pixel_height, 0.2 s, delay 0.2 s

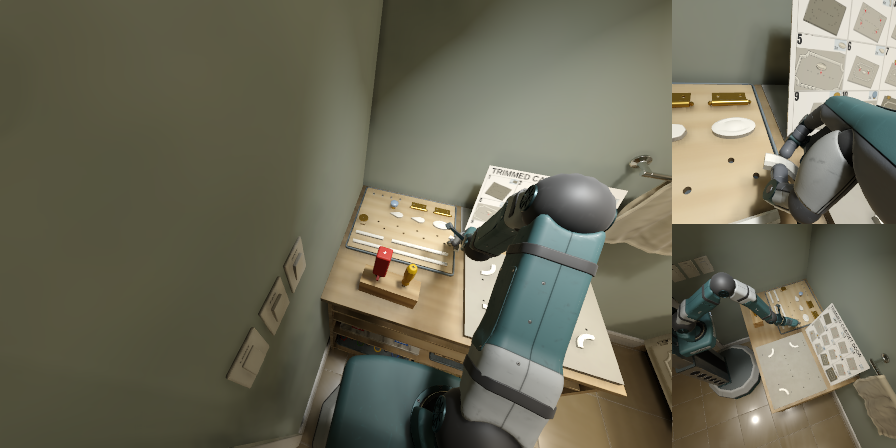R 431 762 534, -24 89 38, 84 0 54, 3, tips 18 33 107, 19 58 108, 6 44 63. Base. Camera 837, 0 78 62, 100 0 0

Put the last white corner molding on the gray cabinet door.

R483251075499520500497t500505497i501494497m500500500 B500500500
